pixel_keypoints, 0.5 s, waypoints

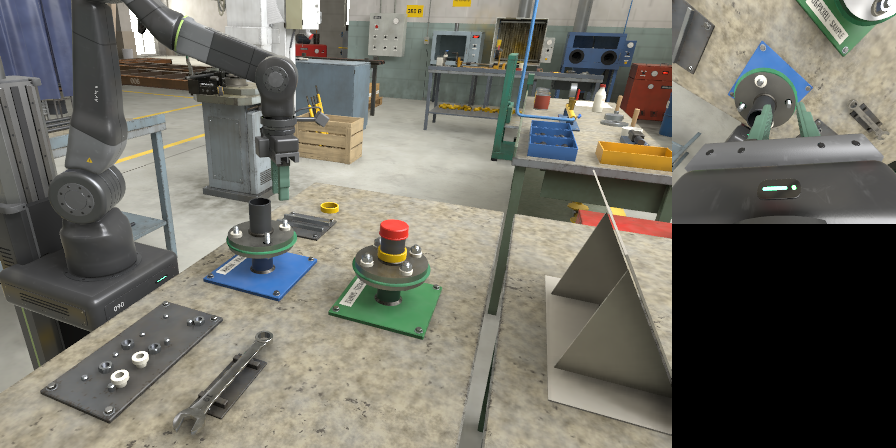R -114 -68 931, -2 92 40, 39 38 -84, 35. Base. Camera 523, 3 -92 -40

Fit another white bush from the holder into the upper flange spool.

R369423328374511346376533328 B500500500
